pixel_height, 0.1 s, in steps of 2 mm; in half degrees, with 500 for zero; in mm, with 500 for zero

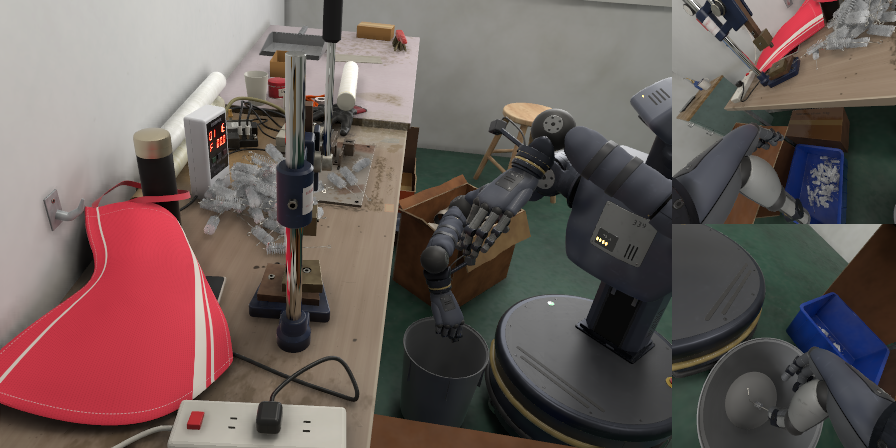R 360 1004 1077, 6 97 24, 35 21 -91, 26, tips 15 18 124, 15 75 125, 6 43 74, -10 41 64, -22 40 57. L 302 522 815, 0 100 0, 81 0 59, 96, tips 15 12 123, 21 -106 124, 4 -106 125, -13 -107 122, -28 -104 102. Camera 1328, 3 53 85, 100 -5 0

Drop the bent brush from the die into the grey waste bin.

R449324172t500500500i500500500m500500500r500500502l500500500 L484235403
